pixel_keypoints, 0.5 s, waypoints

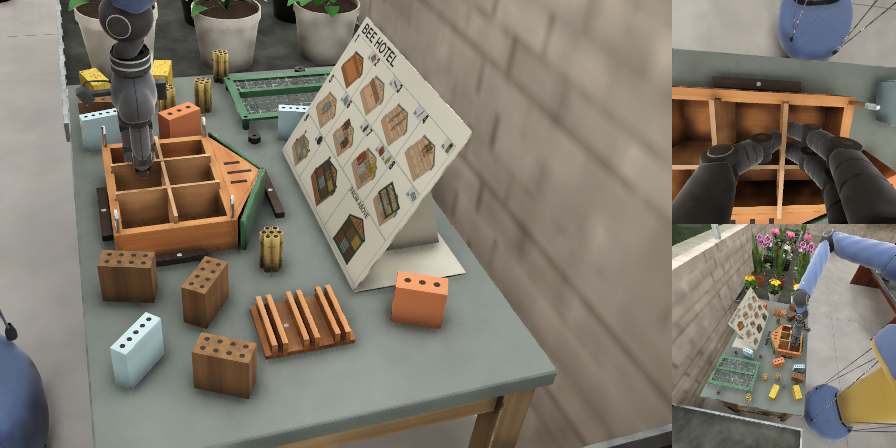R -329 -104 1241, -9 75 65, -30 -65 70, 0, tips 0 -12 176, 15 10 178, -15 10 178. Base. Camera 754, 7 -80 -60

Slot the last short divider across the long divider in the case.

R300315500306414498305399502t500495500i500504500m500504500 B500501500
